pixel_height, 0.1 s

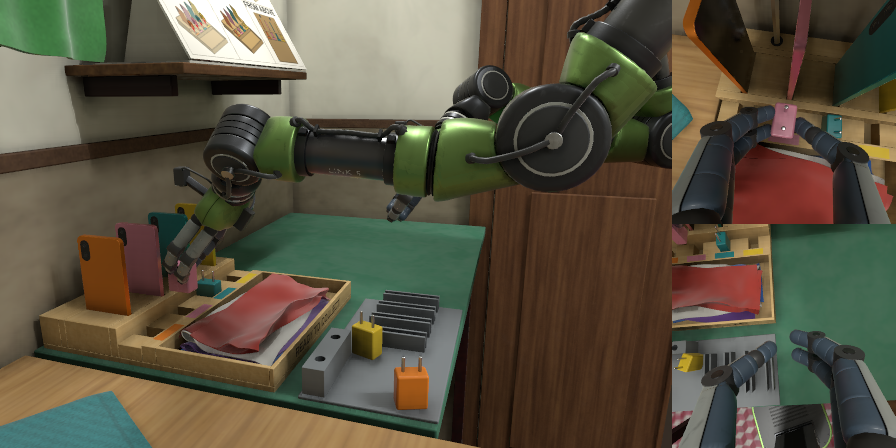R 101 194 844, -52 84 17, 31 0 95, 14, tips 0 -16 145, 12 15 146, -12 15 147. L -222 248 724, -56 82 12, 26 4 97, 19, tips 0 18 145, 12 -17 147, -12 -19 147. Base. Camera 350, 0 25 97, 100 1 0

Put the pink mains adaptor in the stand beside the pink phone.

R396210157500500500501t500500500i500500500m500500500 L182270093500500500486t500486494i500513495m500513496 B500500500
